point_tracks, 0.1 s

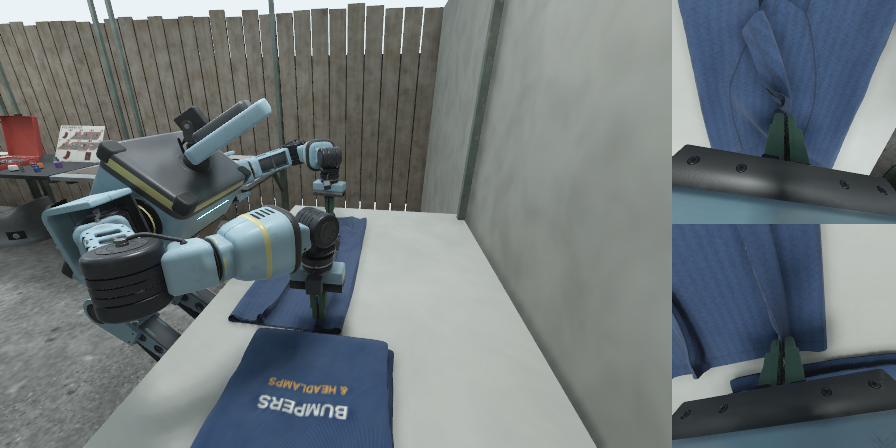R -38 198 670, 0 92 39, 99 6 -15, 4. L -24 -40 1123, 0 92 39, -95 -12 28, 3. Base. Camera 481, 0 -92 -39
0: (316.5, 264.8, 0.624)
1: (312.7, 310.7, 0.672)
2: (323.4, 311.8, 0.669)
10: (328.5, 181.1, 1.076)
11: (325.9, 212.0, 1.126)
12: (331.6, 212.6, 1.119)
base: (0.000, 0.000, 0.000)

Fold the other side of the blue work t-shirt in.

0: (315.9, 266.0, 0.626)
1: (313.1, 311.9, 0.674)
2: (321.8, 312.8, 0.671)
10: (326.7, 185.2, 1.083)
11: (324.5, 215.7, 1.133)
12: (329.5, 216.4, 1.127)
